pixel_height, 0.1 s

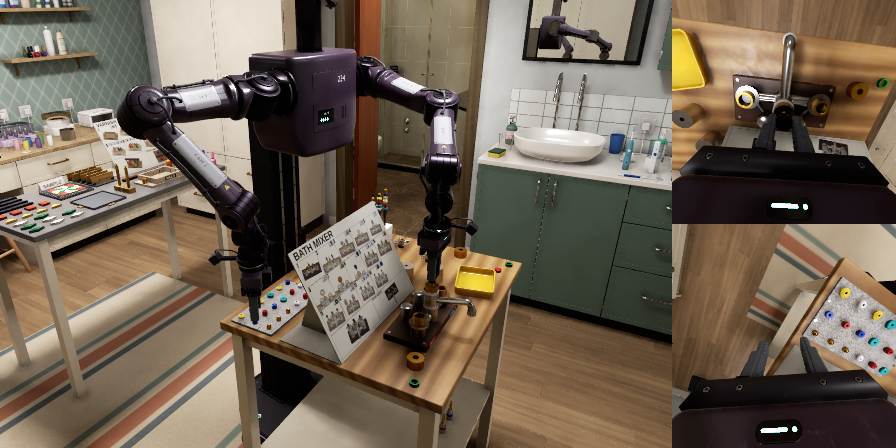R -206 702 1090, 0 100 0, -6 0 100, 46. L 251 654 1184, 0 100 0, -49 0 -87, 22. Base. Camera 814, 0 40 92, 100 1 0

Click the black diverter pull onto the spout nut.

R255309112 L432275153500500500490 B500500500
